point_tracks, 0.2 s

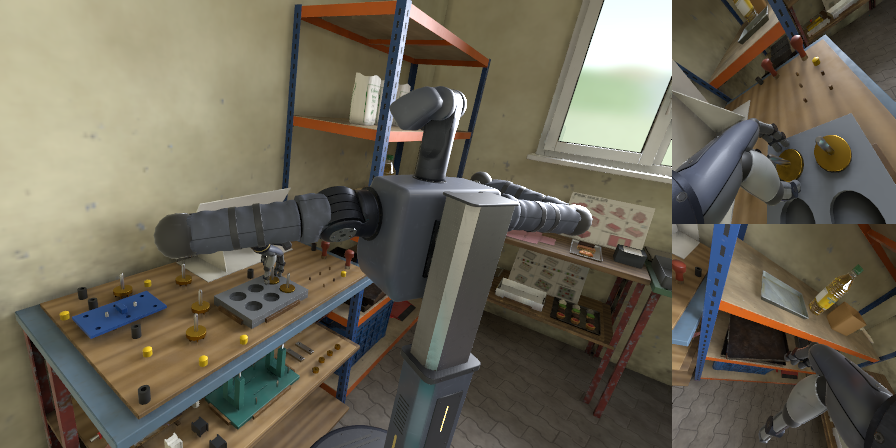R 435 -6 1387, -12 93 33, -46 -35 81, 96, tips 15 -12 123, 21 106 124, 4 106 125, -13 107 122, -28 104 102. L -212 176 1156, -12 94 33, -35 27 -90, 52, tips 15 -13 124, 24 -80 125, 6 -80 125, -10 -41 59, -22 -40 53. Base. Camera 632, 12 -94 -33
0: (450.4, 192.8, 1.347)
1: (454.2, 226.8, 1.340)
2: (433.4, 216.7, 1.434)
3: (0.015, -0.012, 0.123)
4: (0.021, 0.106, 0.124)
5: (0.004, 0.106, 0.125)
6: (-0.013, 0.107, 0.122)
7: (-0.028, 0.104, 0.102)
10: (273.8, 242.5, 1.117)
11: (265.9, 280.0, 1.124)
12: (277.0, 271.3, 1.188)
13: (0.015, -0.013, 0.124)
14: (0.024, -0.080, 0.125)
15: (0.006, -0.080, 0.125)
16: (-0.010, -0.041, 0.059)
17: (-0.022, -0.040, 0.053)
base: (0.000, 0.000, 0.000)

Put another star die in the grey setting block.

10: (273.9, 241.1, 1.115)
11: (265.6, 279.0, 1.120)
12: (277.5, 269.8, 1.189)
13: (0.015, -0.009, 0.124)
14: (0.024, -0.084, 0.125)
15: (0.007, -0.084, 0.125)
16: (-0.010, -0.041, 0.063)
17: (-0.021, -0.039, 0.057)
